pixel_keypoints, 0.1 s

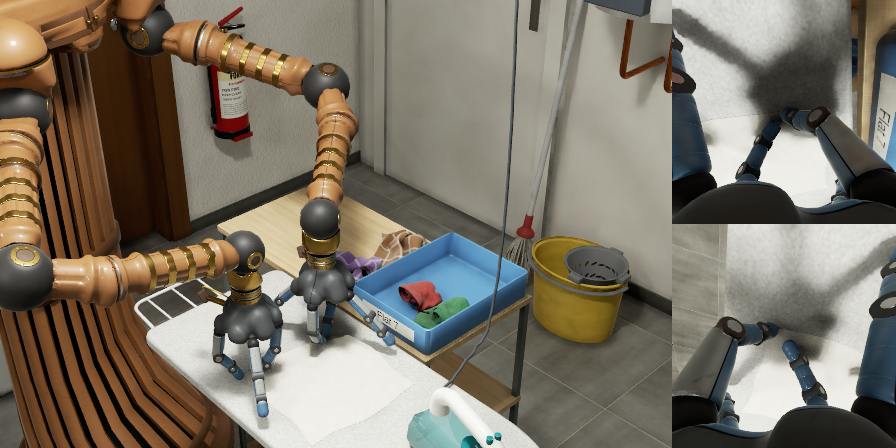R -170 294 1892, 1 86 51, 97 -13 19, 15, tips 0 -25 179, 143 0 161, 0 10 179, -145 0 159. L -24 231 1993, 2 85 52, 36 -49 79, 8, tips 0 7 179, 145 0 159, 0 -20 178, -146 0 158. Base. Camera 2124, -2 -86 -52

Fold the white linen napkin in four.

R412646501409718501423715501t500501500i503500497m500496501r498500498 L486593501489657499485667502t500496501i501500499m500498501r499500499 B500500500
